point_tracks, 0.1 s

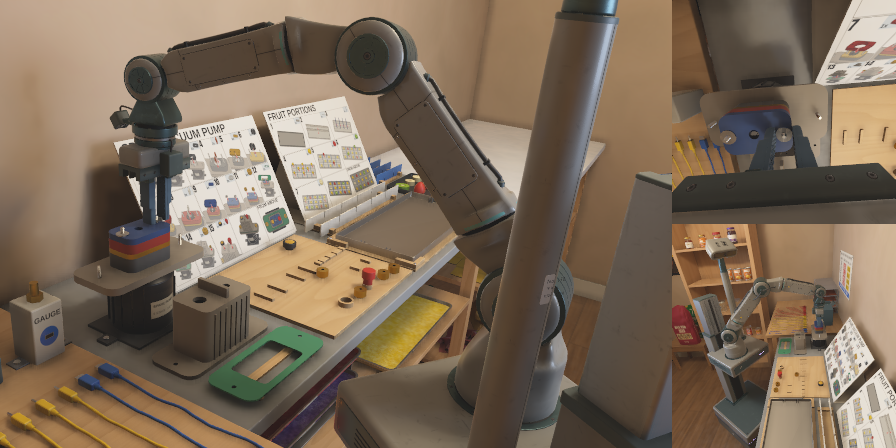R -299 -16 1019, -9 93 35, 49 -26 83, 20. Base. Camera 563, 9 -93 -35
0: (154.3, 142.7, 0.977)
1: (146.2, 216.4, 1.002)
2: (164.2, 210.3, 1.035)
base: (0.000, 0.000, 0.000)

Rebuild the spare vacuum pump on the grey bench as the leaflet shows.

0: (154.1, 144.1, 0.977)
1: (150.6, 216.1, 1.011)
2: (159.6, 213.0, 1.028)
